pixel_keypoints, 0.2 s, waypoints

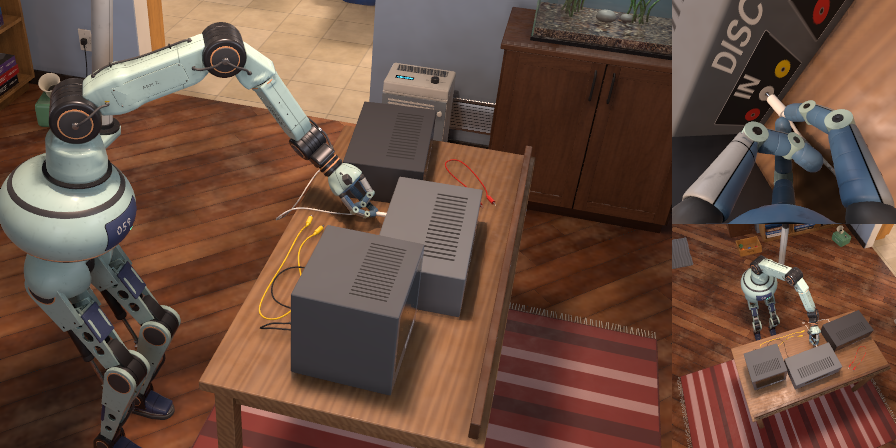R 101 -35 2211, 69 71 10, -66 57 49, 15, tips 0 27 100, 9 4 143, -8 4 143. Base. Camera 1307, 3 -81 -58

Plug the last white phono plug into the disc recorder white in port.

R510430499544476500539482497t500500501i492499496m508499496 B500500500
